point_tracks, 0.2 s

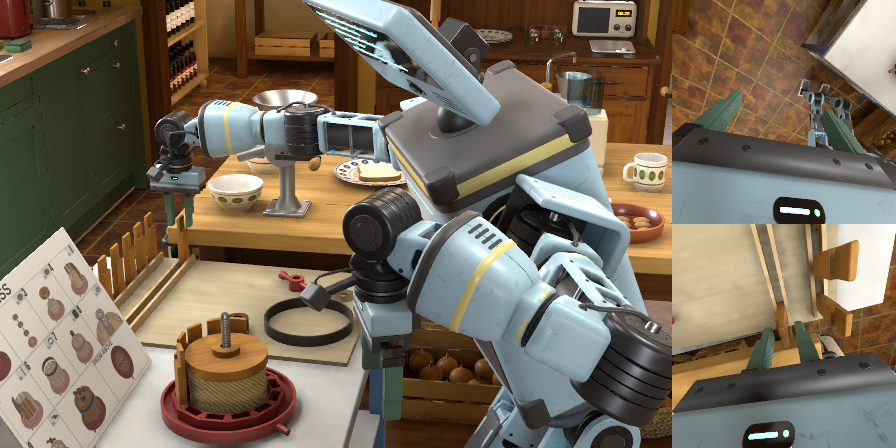R -344 -8 2273, -1 93 36, -98 -8 19, 30. L 54 193 1244, 1 93 37, -17 -36 92, 110. Base. Camera 944, 0 -93 -37
0: (176.5, 167.7, 2.229)
1: (190.0, 220.3, 2.268)
2: (168.6, 218.5, 2.278)
10: (380.6, 292.6, 1.200)
11: (368.7, 356.8, 1.303)
12: (391.7, 410.9, 1.184)
base: (0.000, 0.000, 0.000)

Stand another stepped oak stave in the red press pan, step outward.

0: (176.4, 168.8, 2.230)
1: (189.8, 221.4, 2.269)
2: (168.4, 219.6, 2.279)
10: (380.7, 292.6, 1.200)
11: (368.8, 356.8, 1.303)
12: (391.8, 410.9, 1.184)
